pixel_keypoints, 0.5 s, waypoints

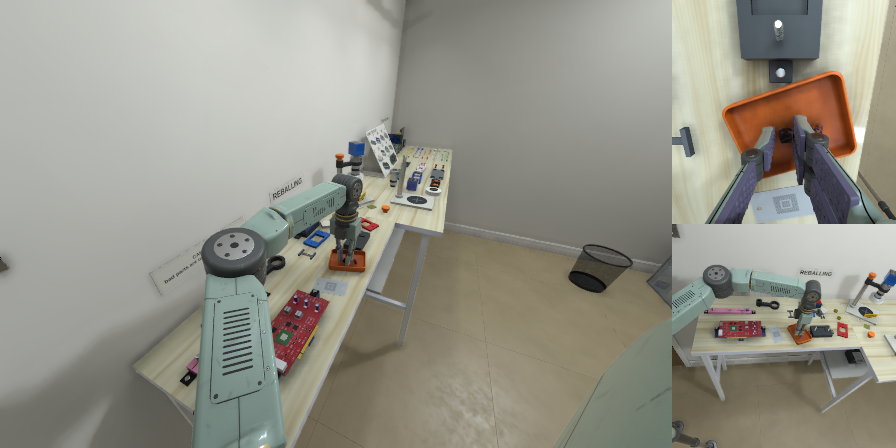R 29 109 771, 0 86 52, 91 22 -36, 19. Base. Camera 521, 0 -86 -52

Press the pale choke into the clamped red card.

R508498493502542494513547494
